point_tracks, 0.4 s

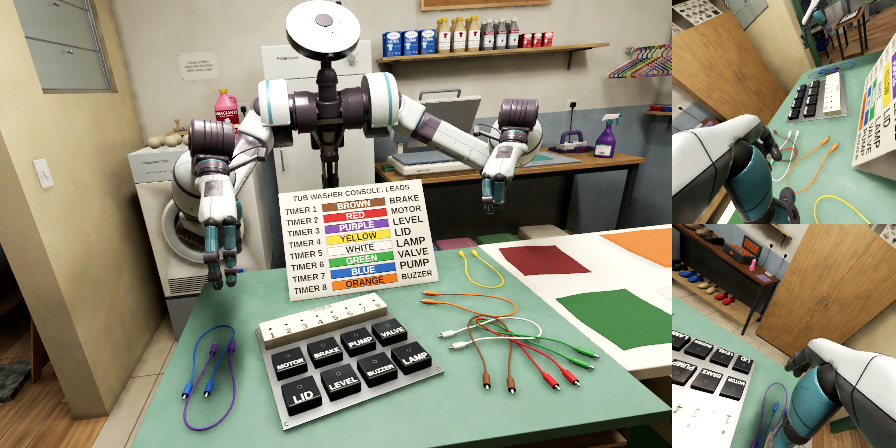R -205 73 719, 7 93 35, 11 34 -93, 119, tips 21 -14 152, 30 130 154, 6 130 155. L 399 -34 923, 7 94 34, 53 -32 78, 28, tips 24 -23 137, 25 -89 135, 8 -54 93. Base. Camera 536, -7 -93 -35
0: (220.0, 201.7, 0.677)
1: (235.7, 245.8, 0.784)
2: (225.0, 276.8, 0.654)
3: (0.021, -0.014, 0.152)
4: (0.030, 0.130, 0.154)
5: (0.006, 0.130, 0.155)
10: (496.3, 162.6, 0.883)
11: (494.5, 207.0, 0.942)
12: (490.8, 212.6, 0.905)
13: (0.024, -0.023, 0.137)
14: (0.025, -0.089, 0.135)
15: (0.008, -0.054, 0.093)
base: (0.000, 0.000, 0.000)

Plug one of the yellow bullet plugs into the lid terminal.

0: (220.1, 201.7, 0.677)
1: (235.7, 245.8, 0.784)
2: (224.9, 276.8, 0.654)
10: (486.0, 171.0, 0.944)
11: (487.3, 212.9, 0.997)
12: (478.0, 216.8, 0.973)
13: (0.024, -0.027, 0.133)
14: (0.025, -0.087, 0.135)
